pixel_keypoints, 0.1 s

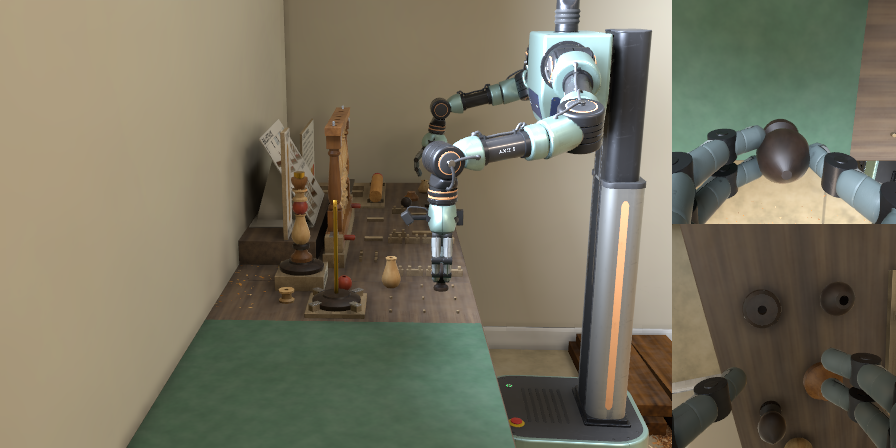R 336 -183 2807, -12 95 30, -98 -17 12, 51, tips 0 -35 145, 12 34 147, -12 34 147. L 218 99 1615, 2 96 27, 12 -27 96, 26, tips 0 23 145, 12 -20 146, -12 -20 146. Base. Camera 681, -1 -96 -26

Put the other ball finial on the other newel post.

R599373516607423515584420516t500500500i500500500m500500500 L605486500603566496604573505t500477490i500518494m500517494 B500500500
